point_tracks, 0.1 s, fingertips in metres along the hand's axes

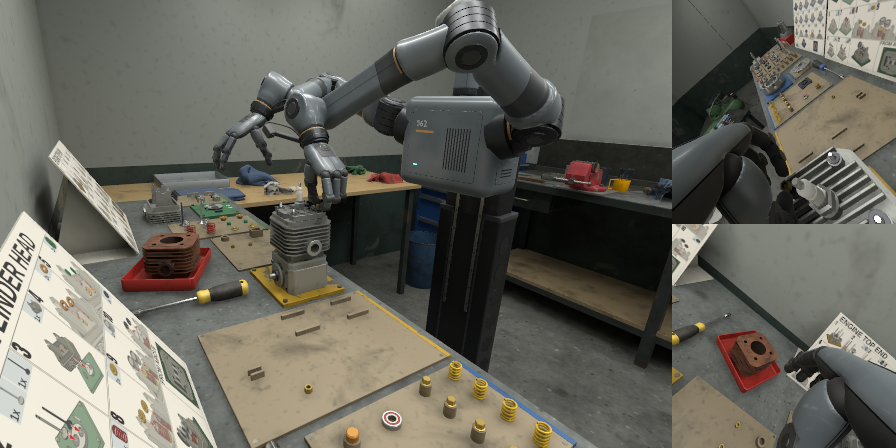R -242 -160 986, -2 95 31, -83 16 -54, 96, tips 17 -21 118, 30 113 120, 6 114 121, -19 114 117. L -31 -33 778, -4 95 30, -57 -27 77, 7, tips 17 -30 108, 25 -62 109, 6 -44 74, -13 -40 66. Base. Camera 379, 4 -95 -29
0: (241.6, 116.6, 0.949)
1: (264.7, 161.7, 1.017)
2: (222.9, 164.9, 0.955)
3 thumb: (0.017, -0.021, 0.118)
4 index: (0.030, 0.113, 0.120)
5 middle: (0.006, 0.114, 0.121)
6 ring: (-0.019, 0.114, 0.117)
10: (322.0, 149.9, 0.742)
11: (317.1, 206.0, 0.788)
12: (323.9, 209.0, 0.768)
13 thumb: (0.017, -0.030, 0.108)
14 index: (0.025, -0.062, 0.109)
15 middle: (0.006, -0.044, 0.074)
16 ring: (-0.013, -0.040, 0.066)
base: (0.000, 0.000, 0.000)

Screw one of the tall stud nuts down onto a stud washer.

0: (241.4, 116.7, 0.950)
1: (264.5, 161.8, 1.018)
2: (222.7, 165.0, 0.956)
3 thumb: (0.017, -0.020, 0.118)
5 middle: (0.006, 0.115, 0.121)
6 ring: (-0.018, 0.114, 0.117)
10: (321.7, 149.9, 0.742)
11: (317.4, 206.3, 0.787)
12: (323.1, 208.8, 0.770)
13 thumb: (0.017, -0.034, 0.108)
14 index: (0.025, -0.059, 0.109)
15 middle: (0.006, -0.044, 0.075)
